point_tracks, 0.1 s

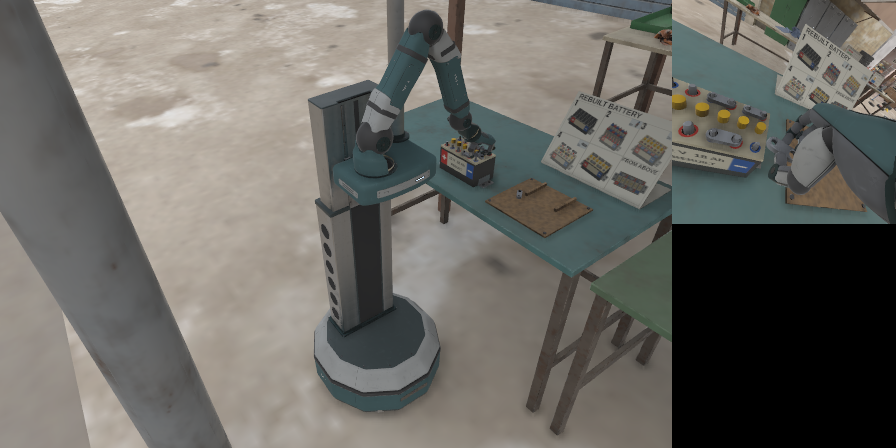R 535 -247 1786, 5 66 75, 97 -20 11, 6, tips 18 32 106, 18 61 108, 6 44 65. Base. Camera 1919, -9 -79 -61
0: (484.7, 130.5, 1.696)
1: (475.7, 157.1, 1.784)
2: (482.1, 155.9, 1.787)
3: (0.018, 0.032, 0.106)
4: (0.018, 0.061, 0.108)
5: (0.006, 0.044, 0.065)
base: (0.000, 0.000, 0.000)

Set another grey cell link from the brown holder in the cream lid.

0: (474.2, 123.2, 1.741)
1: (466.1, 150.0, 1.828)
2: (470.7, 148.7, 1.832)
3: (0.018, 0.033, 0.105)
4: (0.019, 0.057, 0.106)
